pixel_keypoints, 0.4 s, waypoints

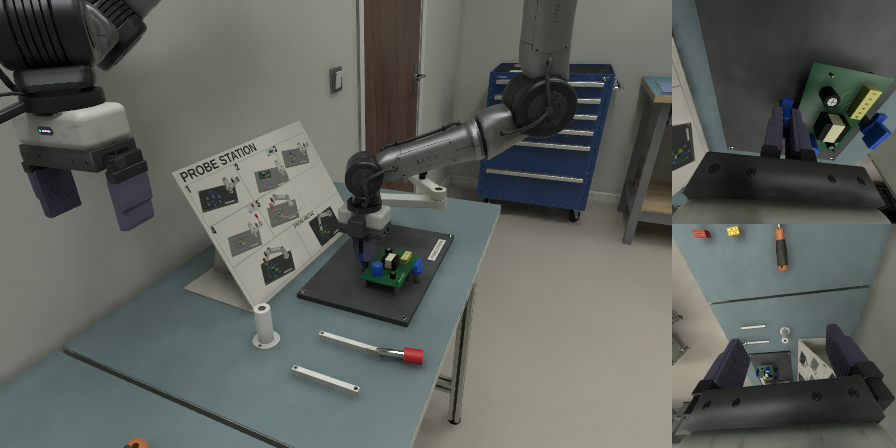R -249 -18 461, 4 90 44, -93 -13 35, 94. L 60 59 927, 4 90 44, 89 17 -41, 8. Base. Camera 523, -4 -90 -44

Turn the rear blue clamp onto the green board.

L527462500533542501523538498 B500500500
